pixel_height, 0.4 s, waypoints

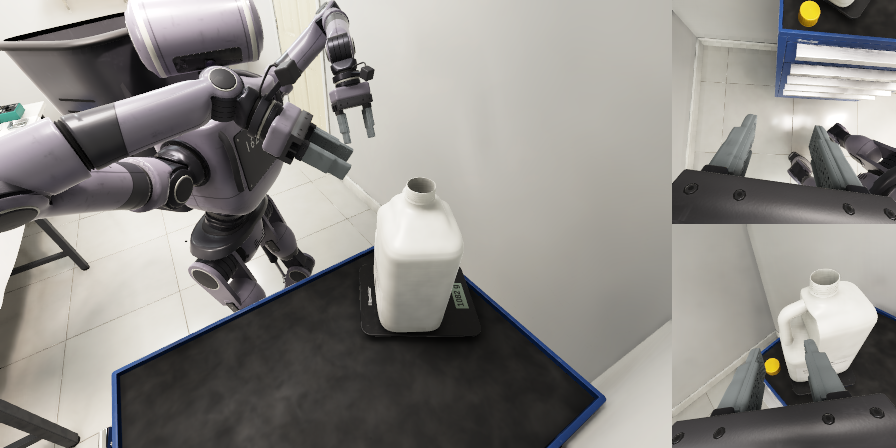R -6 263 447, 84 53 -10, -10 -3 -99, 44. L 37 370 750, 18 89 -41, -92 1 -39, 58. Camera 546, -4 67 74, 100 6 0

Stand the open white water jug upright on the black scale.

done
